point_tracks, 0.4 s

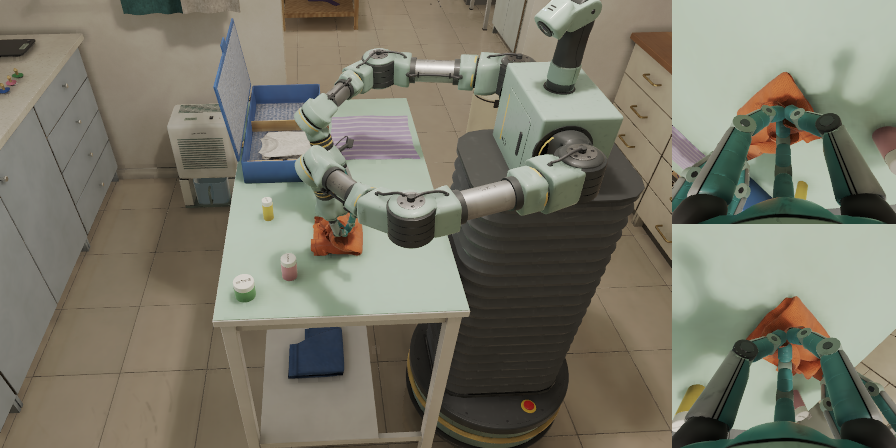R 11 -79 1484, 29 80 52, 25 46 -85, 3, tips 0 -5 148, 9 7 148, -10 8 148. L 22 13 1386, 28 60 75, -16 80 -58, 1, tips 0 8 147, 5 -3 147, -9 -7 148. Base. Camera 1855, -1 -75 -66
0: (325.7, 156.6, 1.422)
1: (337.8, 192.6, 1.494)
2: (339.9, 196.1, 1.474)
3: (0.000, -0.005, 0.148)
4: (0.009, 0.007, 0.148)
5: (-0.010, 0.008, 0.148)
10: (330.0, 198.5, 1.296)
11: (342.8, 231.3, 1.380)
12: (344.1, 224.7, 1.392)
13: (0.000, 0.008, 0.147)
14: (0.005, -0.003, 0.147)
15: (-0.009, -0.007, 0.148)
base: (0.000, 0.000, 0.000)

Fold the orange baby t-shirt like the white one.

0: (352.3, 146.7, 1.405)
1: (358.0, 185.0, 1.477)
2: (360.3, 188.0, 1.460)
3: (0.000, 0.007, 0.142)
4: (-0.004, -0.002, 0.141)
5: (0.002, -0.001, 0.141)
10: (357.3, 189.1, 1.280)
11: (362.8, 223.8, 1.366)
12: (364.1, 217.7, 1.378)
13: (0.000, -0.001, 0.143)
14: (-0.006, 0.004, 0.140)
15: (0.004, 0.002, 0.140)
